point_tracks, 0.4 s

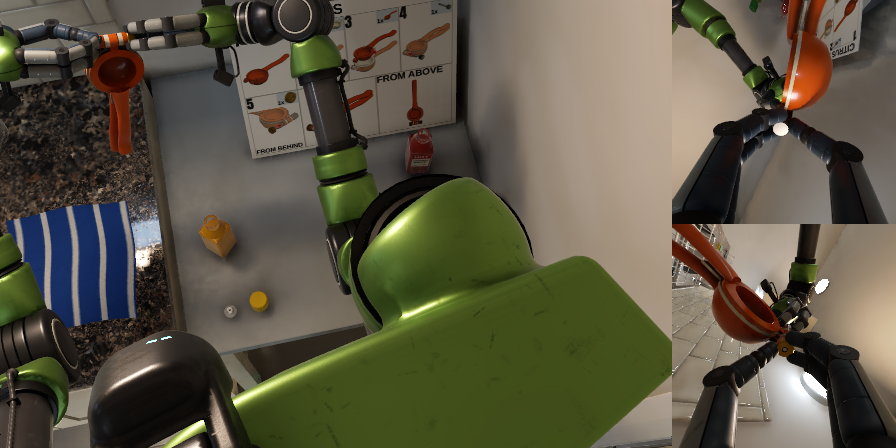R -277 -259 1009, -91 21 -37, 41 22 -89, 6, tips 0 -14 145, 12 10 146, -12 9 145. L -334 -244 987, 91 -21 36, -40 -69 61, 3, tips 0 11 144, 12 -5 145, -12 -12 146. Base. Camera 1347, 0 -33 -94
0: (218.3, 25.4, 1.052)
1: (132.8, 35.6, 1.020)
2: (136.0, 35.4, 0.997)
3: (0.000, -0.014, 0.145)
4: (0.012, 0.010, 0.146)
5: (-0.012, 0.009, 0.145)
10: (-8.6, 52.9, 0.944)
11: (85.8, 37.6, 0.994)
12: (89.0, 46.6, 0.980)
13: (0.000, 0.011, 0.144)
14: (0.012, -0.005, 0.145)
15: (-0.012, -0.012, 0.146)
base: (0.000, 0.000, 0.000)

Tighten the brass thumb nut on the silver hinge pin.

0: (218.5, 25.4, 1.052)
1: (133.4, 35.6, 1.017)
2: (135.8, 35.3, 0.999)
3: (0.000, 0.012, 0.131)
4: (0.012, -0.011, 0.136)
5: (-0.012, -0.015, 0.131)
10: (-9.2, 53.4, 0.944)
11: (85.4, 38.7, 0.993)
12: (88.0, 45.3, 0.980)
13: (0.000, -0.016, 0.128)
14: (0.012, 0.011, 0.136)
15: (-0.012, 0.014, 0.133)
